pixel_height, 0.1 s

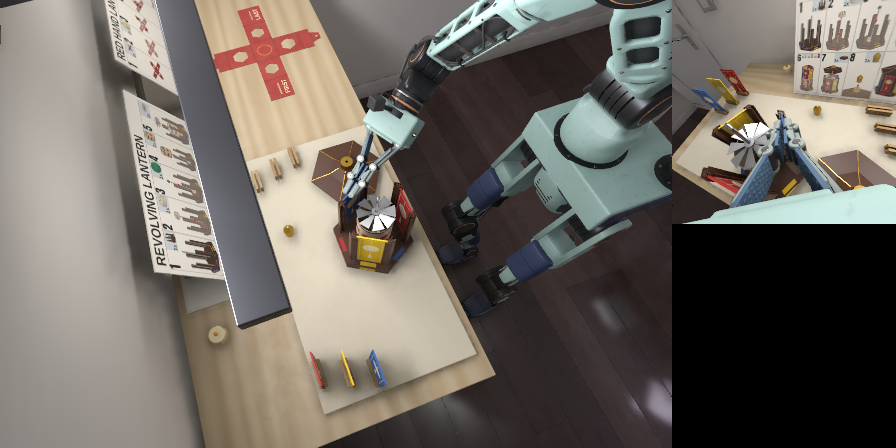R 17 720 411, -52 60 -61, -76 0 65, 2. Base. Camera 893, -2 91 42, 100 3 0

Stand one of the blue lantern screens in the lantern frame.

R352188168500500500498 B500500500
